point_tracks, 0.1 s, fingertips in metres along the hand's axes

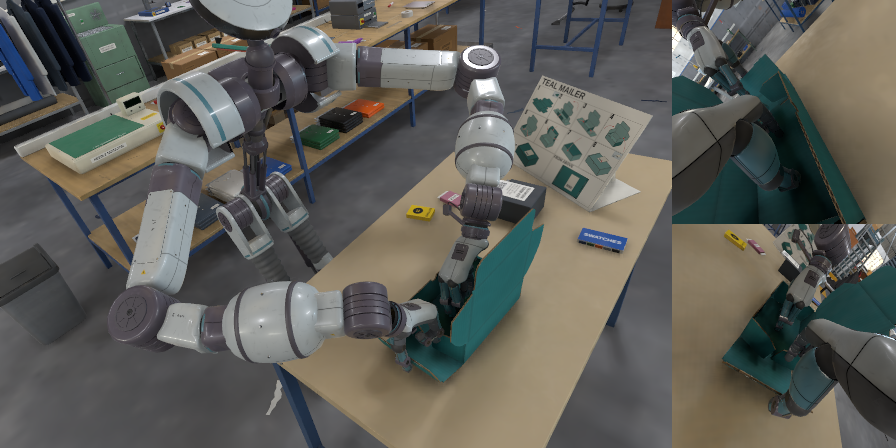R 184 270 931, 27 83 49, 74 -51 45, 49, tips 21 11 153, 21 105 155, 9 55 92. L 316 190 1083, 30 82 48, 66 -54 52, 45, tips 24 -14 154, 21 -105 155, 9 -55 93. Base. Camera 1673, -17 -78 -60
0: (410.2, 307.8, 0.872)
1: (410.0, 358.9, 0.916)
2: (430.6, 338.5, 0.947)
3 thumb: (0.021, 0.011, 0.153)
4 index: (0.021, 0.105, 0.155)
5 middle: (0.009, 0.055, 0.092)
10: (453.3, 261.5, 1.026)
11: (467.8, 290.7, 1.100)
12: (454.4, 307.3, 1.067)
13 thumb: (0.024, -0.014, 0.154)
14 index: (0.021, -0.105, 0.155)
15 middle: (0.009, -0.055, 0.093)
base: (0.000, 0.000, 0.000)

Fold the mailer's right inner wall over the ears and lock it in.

0: (414.9, 304.8, 0.877)
1: (414.6, 355.7, 0.921)
2: (433.8, 337.0, 0.950)
3 thumb: (0.021, 0.015, 0.153)
4 index: (0.021, 0.102, 0.155)
5 middle: (0.009, 0.055, 0.093)
10: (453.2, 266.8, 1.040)
11: (464.8, 298.0, 1.110)
12: (455.2, 309.7, 1.085)
13 thumb: (0.031, -0.027, 0.153)
14 index: (0.023, -0.100, 0.155)
base: (0.000, 0.000, 0.001)
